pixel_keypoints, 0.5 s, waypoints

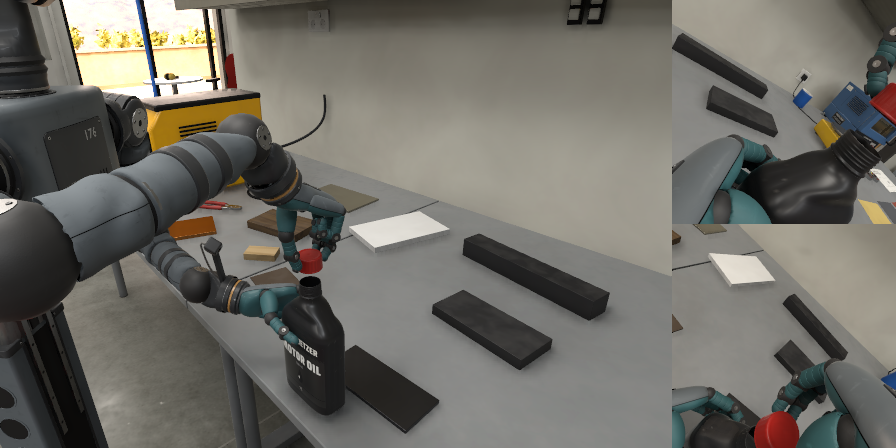R -40 48 656, 3 91 41, 67 -32 67, 33, tips 14 22 124, 24 70 125, 6 71 125, -10 43 56, -22 42 51. L -42 171 718, 61 53 -59, -78 28 -56, 51, tips 15 -13 124, 21 -79 125, 4 -80 125, -13 -79 122, -28 -78 109. Camera 588, -3 -91 -41

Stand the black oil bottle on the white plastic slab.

R468450511462570518480555502t501513498i498495499m500493498r500500500l500500500 L435597507459675514488654502t501466491i499519497m500510498r500504499l500502500
